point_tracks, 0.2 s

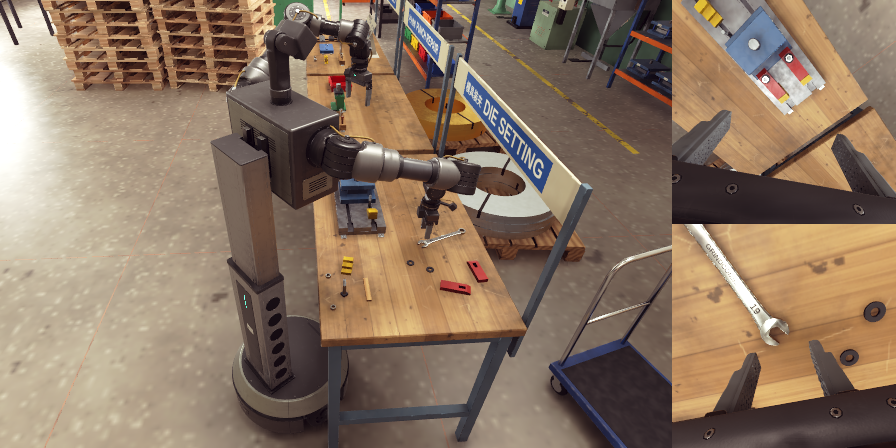R 358 28 1699, -2 78 62, 6 62 -78, 54. L 94 -537 1822, -1 78 62, -65 -48 59, 110. Base. Camera 1163, 1 -78 -62
0: (429.3, 205.7, 1.624)
1: (422.5, 224.2, 1.728)
2: (426.7, 235.9, 1.670)
10: (358.2, 69.6, 1.747)
11: (346.8, 93.2, 1.860)
12: (367.5, 102.5, 1.784)
base: (0.000, 0.000, 0.000)

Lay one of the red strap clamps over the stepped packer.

0: (445.5, 214.5, 1.596)
1: (442.0, 233.1, 1.698)
2: (438.4, 244.6, 1.644)
10: (358.4, 69.6, 1.747)
11: (346.9, 93.2, 1.860)
12: (367.6, 102.6, 1.784)
